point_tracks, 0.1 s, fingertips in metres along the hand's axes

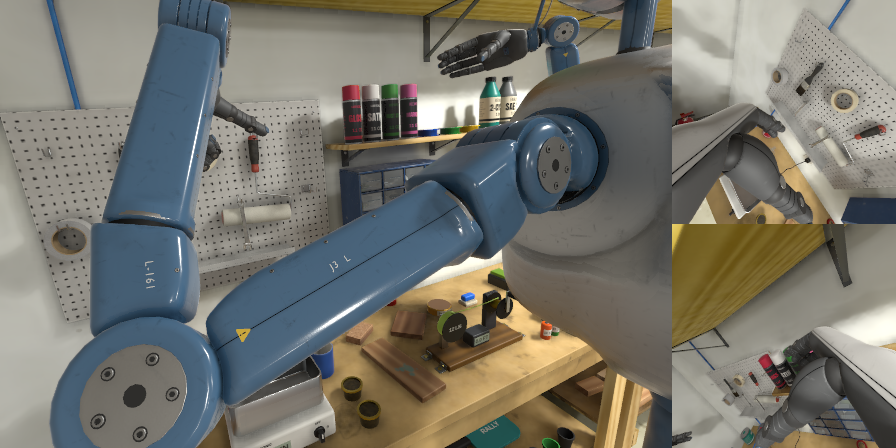R 377 -500 1032, -85 48 -20, -40 -37 84, 136, tips 21 -15 175, 30 148 177, 6 149 178, -18 150 173, -40 147 146. L -228 -160 709, 31 28 91, 90 -38 -19, 136, tips 21 16 175, 34 -148 177, 9 -149 178, -14 -57 94, -30 -56 85. Camera 1677, -7 -96 -27
0: (490.7, 42.1, 1.055)
1: (479.8, 56.3, 0.966)
2: (443.0, 58.1, 1.097)
3 thumb: (0.021, -0.015, 0.175)
4 index: (0.030, 0.148, 0.177)
5 middle: (0.006, 0.149, 0.178)
6 ring: (-0.018, 0.150, 0.173)
7 little: (-0.040, 0.147, 0.146)
10: (184.0, 112.7, 0.600)
11: (257.6, 129.4, 0.695)
12: (194.1, 161.6, 0.724)
13 thumb: (0.021, 0.016, 0.175)
14 index: (0.034, -0.148, 0.177)
15 middle: (0.009, -0.149, 0.178)
16 ring: (-0.014, -0.057, 0.094)
17 little: (-0.030, -0.056, 0.085)

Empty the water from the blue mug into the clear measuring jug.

0: (490.7, 42.1, 1.055)
1: (479.8, 56.3, 0.966)
2: (443.0, 58.0, 1.097)
10: (182.2, 131.9, 0.620)
11: (253.6, 146.9, 0.715)
12: (191.5, 178.6, 0.741)
13 thumb: (0.021, 0.015, 0.175)
14 index: (0.034, -0.149, 0.177)
16 ring: (-0.015, -0.057, 0.095)
17 little: (-0.030, -0.056, 0.086)
